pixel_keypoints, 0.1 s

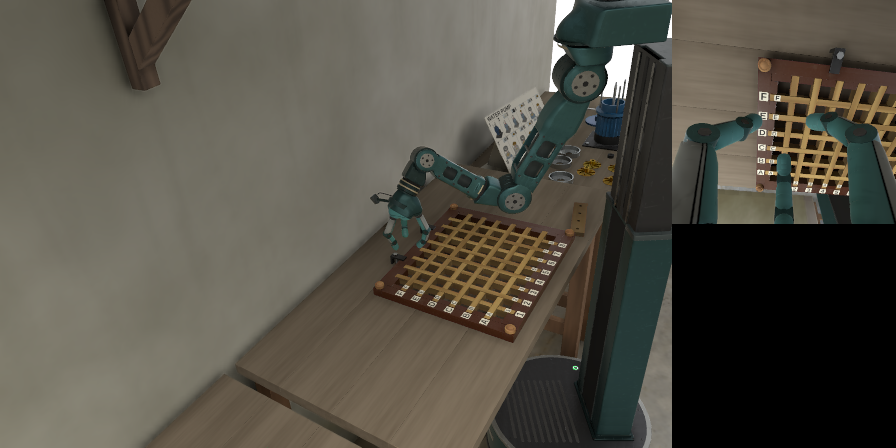R 202 46 1578, 11 85 52, 86 -35 38, 59, tips 0 -38 152, 33 19 152, -33 19 152. Base. Camera 1072, -12 -84 -52

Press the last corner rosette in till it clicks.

R567468500557530499581513501t500500500i500500500m500500500 B500500500
